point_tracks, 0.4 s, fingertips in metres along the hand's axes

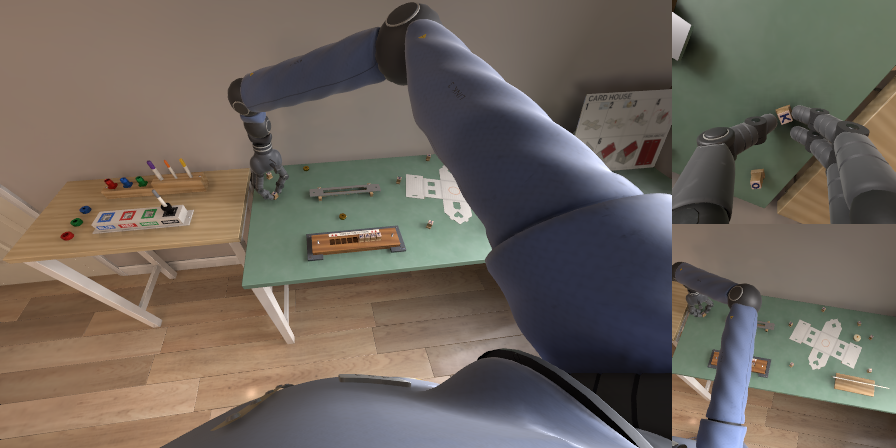R -241 -126 937, -2 65 76, -79 46 -41, 18, tips 0 -21 177, 15 20 178, -15 20 179. Base. Camera 1483, 0 -62 -78
0: (265.8, 163.6, 0.846)
1: (276.4, 188.0, 0.945)
2: (267.5, 192.0, 0.929)
3 thumb: (0.000, -0.021, 0.177)
4 index: (0.015, 0.020, 0.178)
5 middle: (-0.015, 0.020, 0.179)
base: (0.000, 0.000, 0.000)

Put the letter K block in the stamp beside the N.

0: (265.9, 163.7, 0.846)
1: (274.9, 188.7, 0.942)
2: (269.2, 191.3, 0.932)
3 thumb: (0.000, -0.014, 0.177)
4 index: (0.015, 0.015, 0.179)
5 middle: (-0.015, 0.011, 0.178)
